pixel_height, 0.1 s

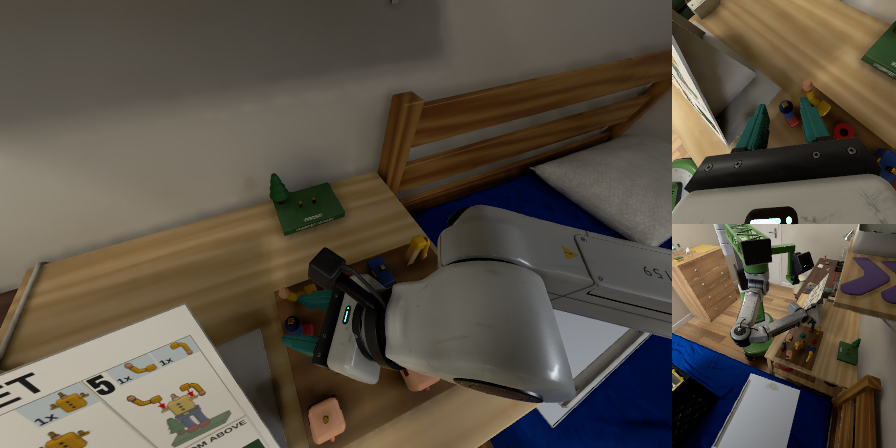R -47 328 80, -69 69 20, 28 0 96, 44. Base. Head 20 53. Camera 453, 0 80 60, 100 0 0

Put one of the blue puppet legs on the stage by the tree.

R300321119500496500500 B500500500 E499500
